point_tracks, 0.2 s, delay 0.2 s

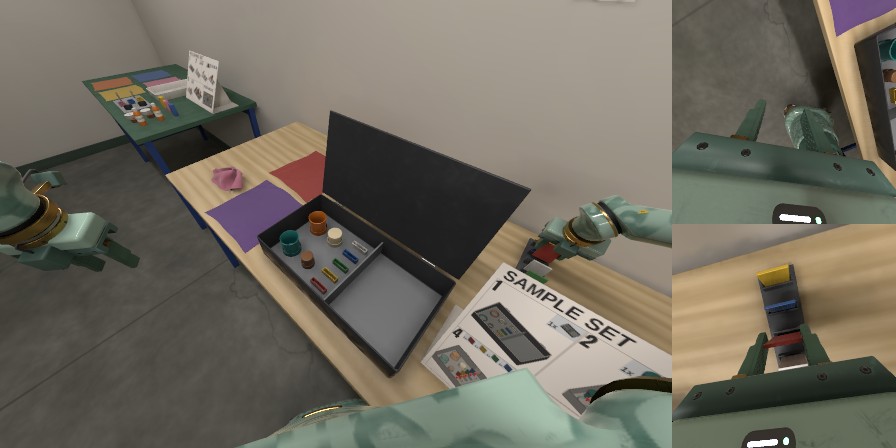R 609 75 637, 27 42 87, 72 51 -47, 45. L -406 70 409, -2 53 85, 99 -10 8, 50. Base. Head -12 48. Camera 611, 0 -67 -74
0: (577.9, 233.5, 0.532)
1: (536.4, 243.3, 0.652)
2: (563.1, 256.0, 0.621)
10: (41.0, 227.4, 0.307)
11: (132.9, 259.3, 0.412)
12: (92.0, 263.5, 0.406)
base: (0.000, 0.000, 0.000)
head: (-0.209, 0.838)

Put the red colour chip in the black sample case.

0: (603.9, 212.0, 0.473)
1: (553.7, 227.6, 0.591)
2: (581.5, 239.2, 0.565)
10: (40.9, 227.2, 0.307)
11: (132.9, 259.2, 0.412)
12: (91.9, 263.4, 0.406)
